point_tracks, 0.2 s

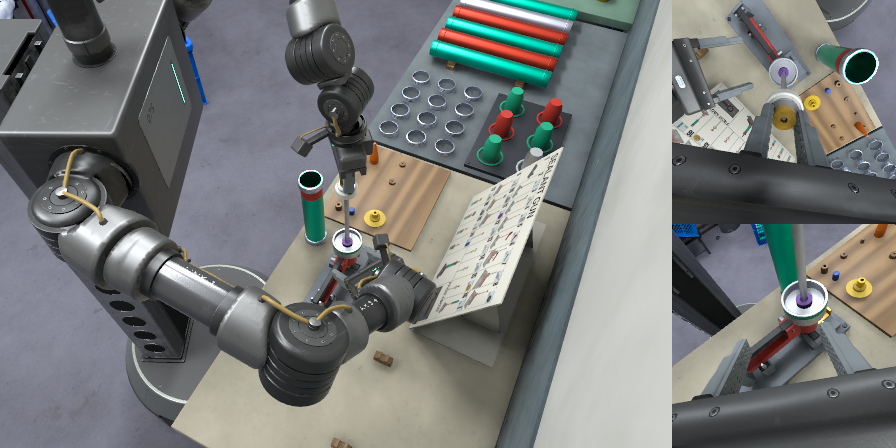R 39 86 1109, -42 -19 89, 84 -45 30, 76. L 20 -83 1019, 2 58 82, -21 -80 57, 24. Base. Camera 1109, -2 -58 -82
0: (382.3, 281.0, 1.002)
1: (334.2, 275.3, 1.094)
2: (372.7, 253.4, 1.123)
10: (345.3, 134.8, 0.921)
11: (343.1, 171.1, 1.032)
12: (348.2, 188.3, 1.007)
base: (0.000, 0.000, 0.000)

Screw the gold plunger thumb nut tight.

0: (382.1, 281.0, 1.002)
1: (334.1, 275.4, 1.094)
2: (372.5, 253.5, 1.123)
10: (345.2, 135.1, 0.921)
11: (345.6, 168.1, 1.036)
12: (345.7, 191.8, 1.002)
